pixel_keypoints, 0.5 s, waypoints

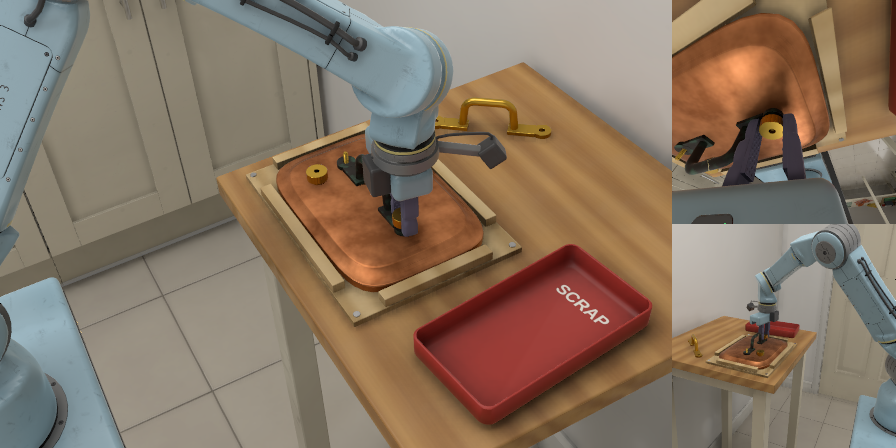R 80 -3 983, 8 75 66, 28 62 -73, 24. Camera 709, -8 -74 -67

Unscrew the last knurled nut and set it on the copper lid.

R574354508562484494593486521
